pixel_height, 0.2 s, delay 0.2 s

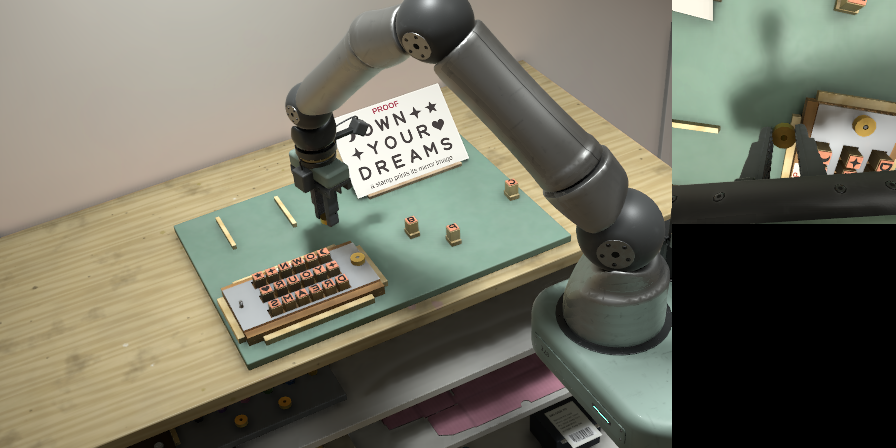R -135 1020 1342, 0 100 0, 62 0 -79, 22. Base. Camera 1107, -7 61 79, 99 12 0

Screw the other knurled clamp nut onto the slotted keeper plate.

R290242087500422501493 B500500500
